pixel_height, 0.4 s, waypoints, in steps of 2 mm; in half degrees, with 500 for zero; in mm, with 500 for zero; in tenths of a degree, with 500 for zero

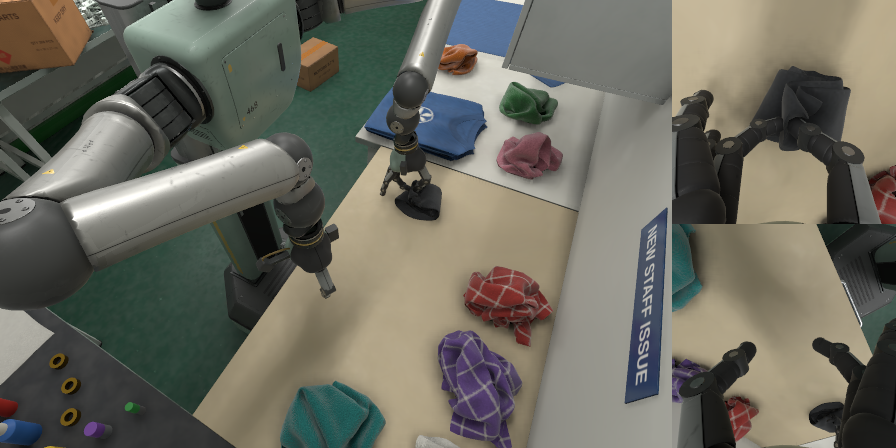R -69 647 338, 2 100 -2, -51 2 86, 59, tips 0 -39 145, 23 100 132, 0 38 147, -23 103 129. L 178 762 669, 20 98 -6, 92 -21 -32, 0, tips 0 12 143, 23 -78 145, 0 -6 144, -23 -78 145. Base. Camera 1592, -4 81 59, 100 4 0

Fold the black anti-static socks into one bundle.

R315276472500500500501t500500500i500503497m500500500r500500500 L411187415500500500531t500514502i500477486m500480503r500479487 B500500500
